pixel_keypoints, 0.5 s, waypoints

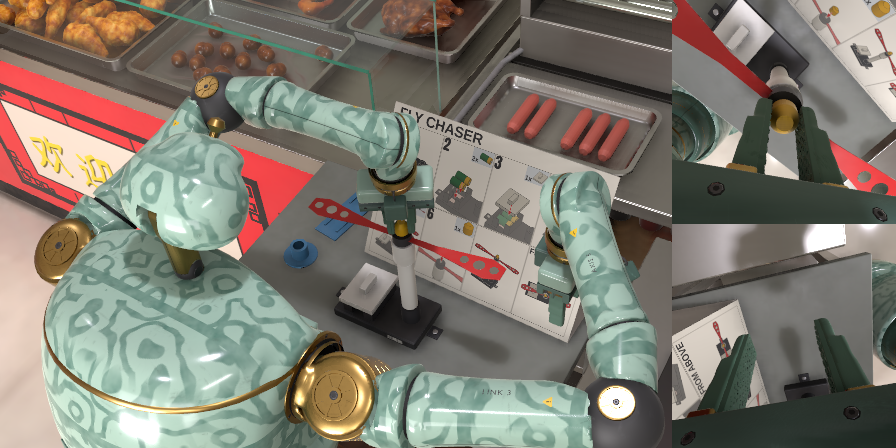R 332 114 1266, 13 68 72, -54 66 -52, 48. L 102 1 1371, 14 55 82, 99 -5 -14, 21. Base. Camera 2062, -13 -68 -72

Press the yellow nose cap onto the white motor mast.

R732535499736593500717641499 L557440506570506507558507505 B500500500
